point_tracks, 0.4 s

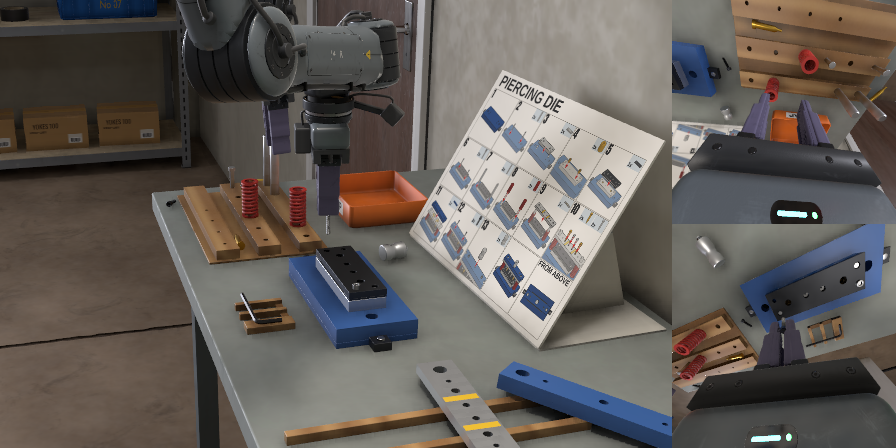R -11 -27 1415, -1 94 35, 10 35 -93, 9. L -92 -130 1612, 7 93 37, -24 -35 91, 40. Base. Camera 605, 1 -94 -35
0: (327.4, 119.5, 1.373)
1: (325.9, 200.0, 1.429)
2: (327.7, 206.9, 1.402)
10: (269.9, 66.2, 1.568)
11: (273.6, 135.5, 1.640)
12: (280.7, 145.9, 1.585)
base: (0.000, 0.000, 0.000)

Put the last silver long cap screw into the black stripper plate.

0: (342.8, 128.4, 1.390)
1: (336.4, 208.9, 1.440)
2: (345.7, 212.9, 1.425)
10: (277.9, 64.0, 1.581)
11: (273.7, 133.8, 1.650)
12: (283.2, 143.7, 1.596)
